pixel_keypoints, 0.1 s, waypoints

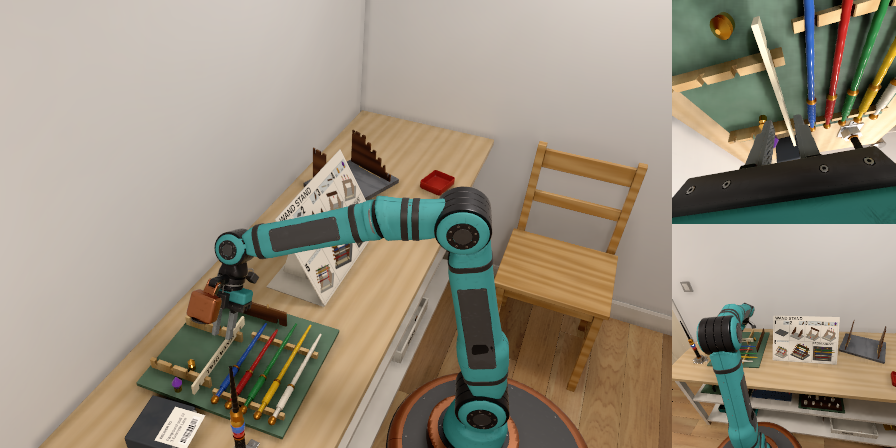R -285 272 1534, -19 96 19, 93 24 -29, 28. Camera 2004, 2 -80 -60

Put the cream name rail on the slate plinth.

R392609503
